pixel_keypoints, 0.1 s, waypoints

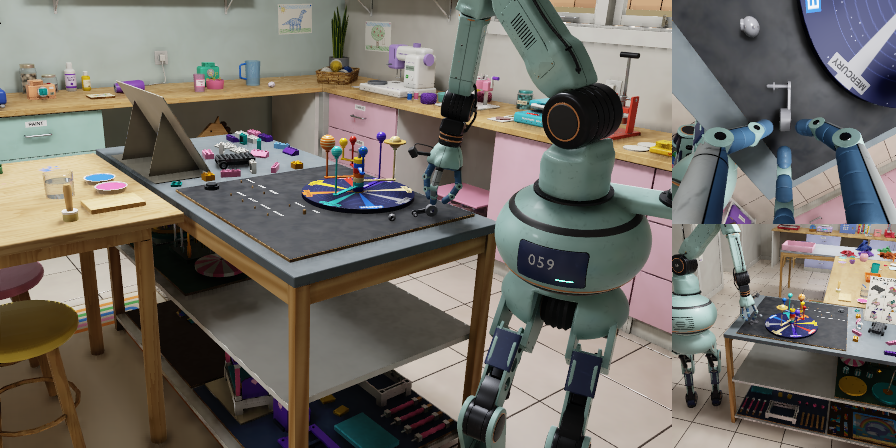R 269 -71 1732, -16 91 37, 42 -28 86, 31, tips 0 -23 147, 20 12 147, -20 12 147. Base. Camera 1331, 2 -94 -34

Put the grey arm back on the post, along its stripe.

R608401502594469500600461504t500500500i500500500m500500500 B500500500
